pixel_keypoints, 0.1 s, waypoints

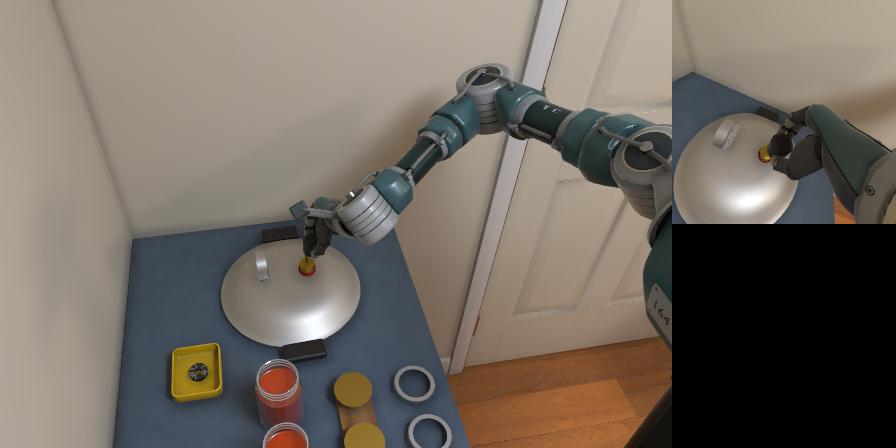R -40 34 1104, -31 66 69, -15 -75 65, 30, tips 15 24 124, 24 70 125, 6 69 125, -10 43 56, -22 42 51. Base. Camera 944, 0 -71 -70

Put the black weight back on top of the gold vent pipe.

R495455504476532508475510500t502518495i499490497m500491497r500500500l500500500 B500500500
